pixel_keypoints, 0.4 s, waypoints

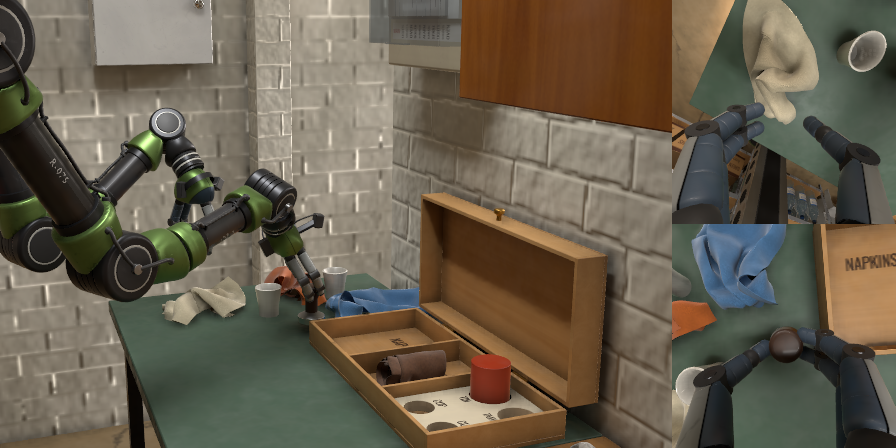R -50 123 1682, 41 84 36, 36 21 -91, 26, tips 0 -21 144, 12 22 146, -12 22 146. L -280 41 1773, 1 98 22, 80 13 -59, 43, tips 0 30 146, 12 -29 146, -12 -29 147. Base. Camera 586, 0 -97 -23

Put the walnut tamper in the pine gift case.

R455475473481554468486560476t500518493i500484495m500484495 L358442500371532501351526499t500501500i500500500 B500500500
